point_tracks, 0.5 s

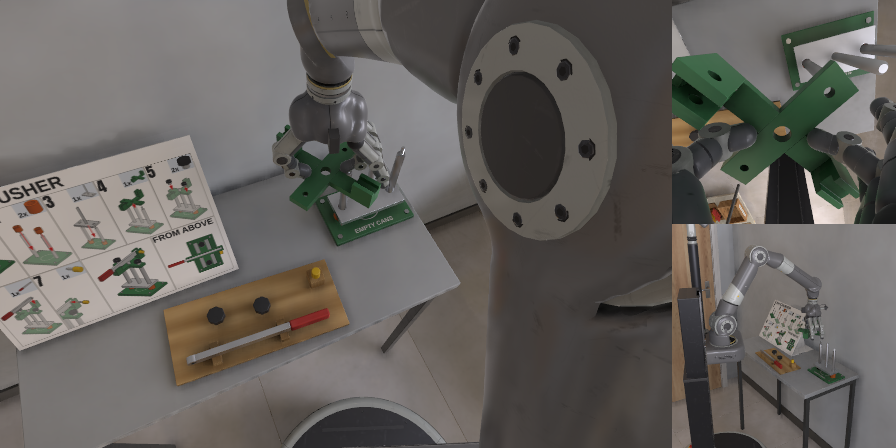R -16 -92 686, -4 50 86, 99 -11 10, 48, tips 0 -39 163, 30 94 176, 0 33 162, -30 95 176. Base. Camera 804, 7 -49 -87
0: (327.2, 118.8, 0.582)
1: (306.0, 171.5, 0.682)
2: (345.4, 167.8, 0.690)
3: (0.000, -0.039, 0.163)
4: (0.030, 0.094, 0.176)
5: (0.000, 0.033, 0.162)
6: (-0.030, 0.095, 0.176)
base: (0.000, 0.000, 0.000)

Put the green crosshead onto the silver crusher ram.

0: (387.7, 91.3, 0.628)
1: (364.2, 138.3, 0.736)
2: (391.9, 146.8, 0.728)
3: (0.000, -0.024, 0.158)
5: (0.000, 0.010, 0.150)
